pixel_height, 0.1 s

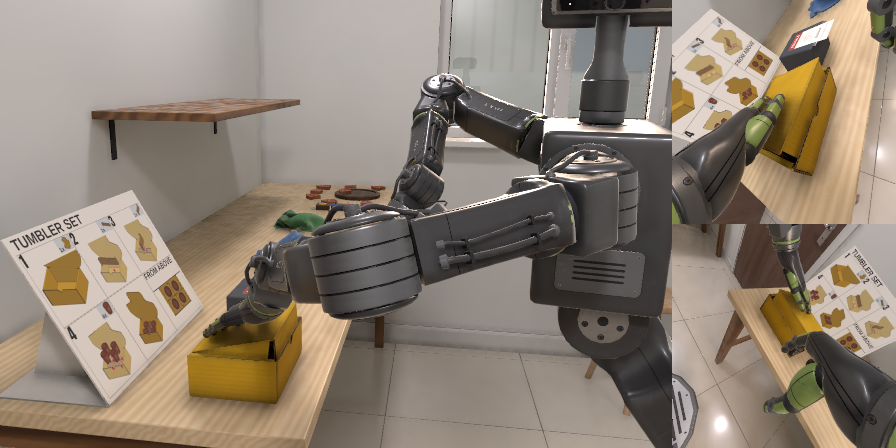R 68 389 1035, 2 100 1, -93 2 -35, 82, tips 15 0 125, 23 96 126, 7 98 125, -10 40 67, -22 39 60. L -117 445 895, 2 100 7, 60 4 -80, 31, tips 56 -104 74, 27 -145 94, 4 -155 100, -18 -145 97, -40 -123 85. Base. Camera 507, 0 24 97, 100 -1 0

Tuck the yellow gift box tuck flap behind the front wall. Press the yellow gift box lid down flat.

R356292117498507513483t500510500i500490500m500488500r500500500l500500500 L262368051498501502486t500500500i500502503m501508509r500500500l500501501 B500500500
